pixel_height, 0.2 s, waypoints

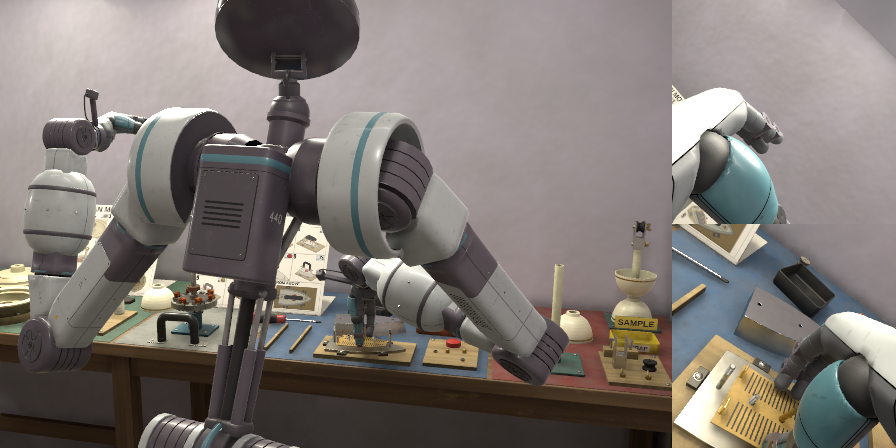R 67 631 1708, 1 100 0, 23 0 97, 47, tips 21 26 153, 33 92 154, 9 93 154. L -446 117 1752, 84 14 52, 51 11 -85, 119, tips 21 13 152, 30 -130 154, 6 -130 154. Base. Camera 677, 0 20 98, 100 0 0

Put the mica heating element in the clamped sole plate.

R360336041500500500485t501513497i500495499m500492498 L154129560
